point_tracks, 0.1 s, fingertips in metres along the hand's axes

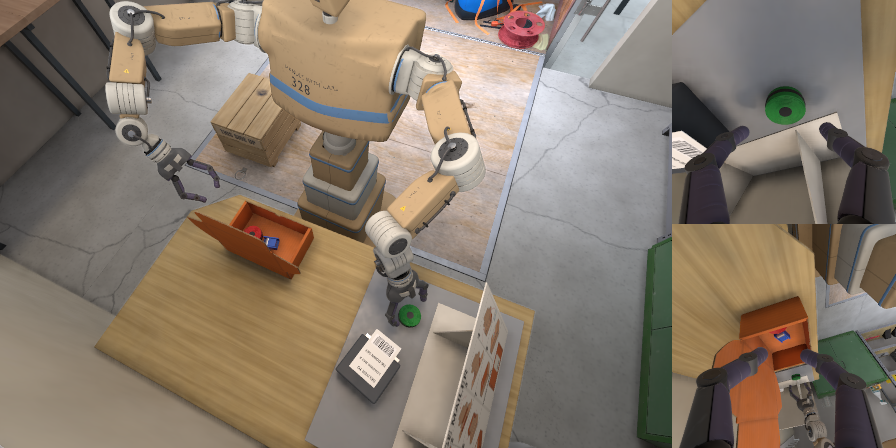R -363 -94 951, 55 57 61, 64 -76 12, 37, tips 0 -27 146, 0 27 146. L 194 225 878, 30 68 67, 77 -59 25, 82, tips 0 50 146, 0 -49 147. Base. Camera 1833, -4 -44 -90
0: (171.9, 161.4, 0.878)
1: (200.7, 197.6, 0.948)
2: (214.6, 182.6, 0.955)
3 thumb: (0.000, -0.027, 0.146)
4 index: (0.000, 0.027, 0.146)
10: (401.1, 283.2, 0.798)
11: (422.4, 296.2, 0.891)
12: (394.6, 321.6, 0.865)
13 thumb: (0.000, 0.050, 0.146)
14 index: (0.000, -0.049, 0.147)
base: (0.000, 0.000, 0.000)

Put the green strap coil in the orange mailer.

0: (171.9, 161.4, 0.878)
1: (200.8, 197.6, 0.948)
2: (214.6, 182.7, 0.955)
10: (400.9, 285.0, 0.807)
11: (420.8, 298.7, 0.900)
12: (395.7, 321.7, 0.876)
13 thumb: (0.000, 0.045, 0.146)
14 index: (0.000, -0.044, 0.147)
base: (0.000, 0.000, -0.001)
